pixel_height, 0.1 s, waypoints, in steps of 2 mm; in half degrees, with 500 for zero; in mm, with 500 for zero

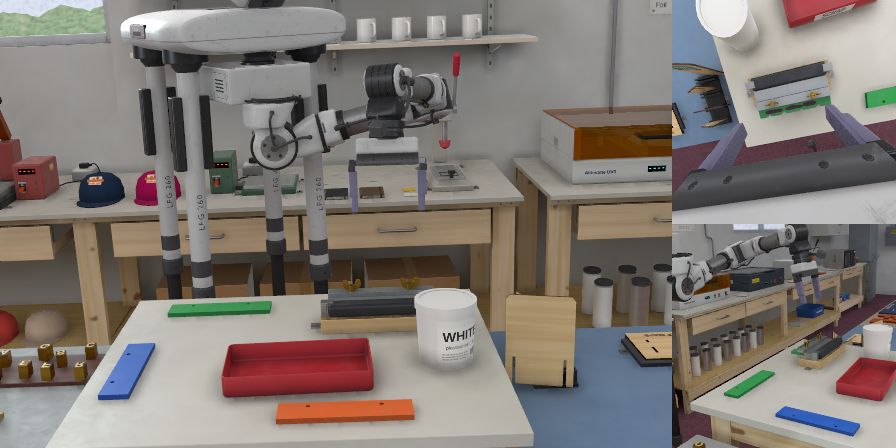R 81 373 1487, -1 97 -24, -100 -1 0, 110. Camera 1422, -1 26 96, 100 4 0

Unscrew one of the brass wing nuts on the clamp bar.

R394226505511500500460
